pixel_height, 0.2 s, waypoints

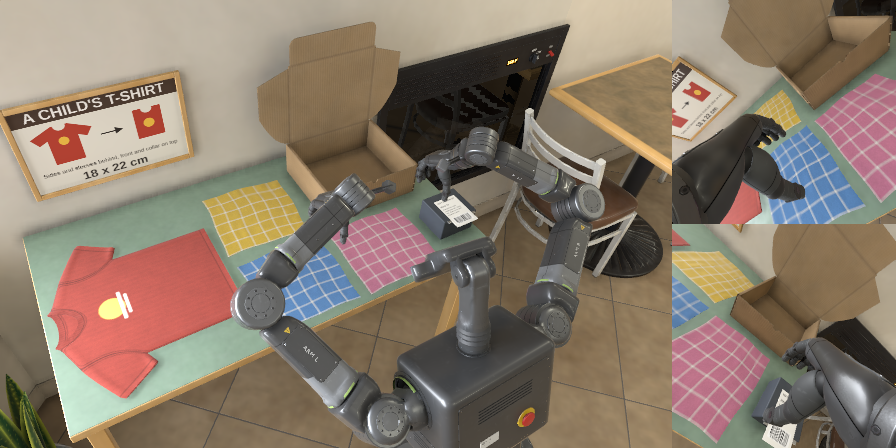R 302 949 1093, 0 100 0, -58 1 81, 79, tips 15 0 124, 21 92 125, 4 95 125, -12 94 122, -28 95 107. L 38 956 941, 0 100 -1, 43 0 -90, 80, tips 15 1 125, 21 -93 126, 4 -96 125, -12 -94 122, -28 -96 107. Base. Camera 1157, 3 71 70, 100 -4 0

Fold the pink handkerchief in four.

R424186194501496501490t500506500i500495500m500495500r500495500l500497501 L336223186500504499486t500492500i500505501m500504500r500504500l501503502 B500500500
